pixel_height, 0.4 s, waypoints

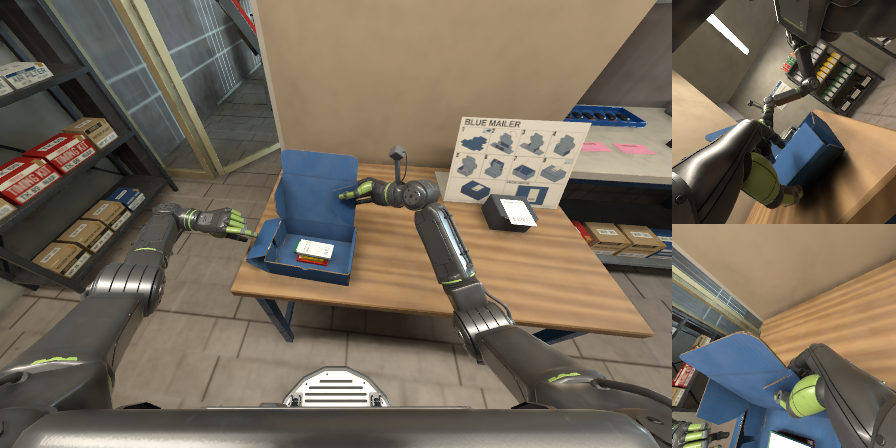R 19 439 476, -93 38 2, 16 35 92, 4, tips 14 37 124, 18 55 124, 4 56 124, -12 58 120, -27 64 109. L -261 538 399, 73 68 10, -68 68 28, 40, tips 15 -9 124, 15 -85 126, 6 -44 74, -10 -40 66, -21 -39 60. Base. Head 0 50. Camera 623, 0 77 64, 100 0 0

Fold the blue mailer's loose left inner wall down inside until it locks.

R342193185500500500496t505533483i502482491m501489494r500497499l500500500 L253238075500500500493t500495500i500504500m500500501r500500500l500500499 B500500500
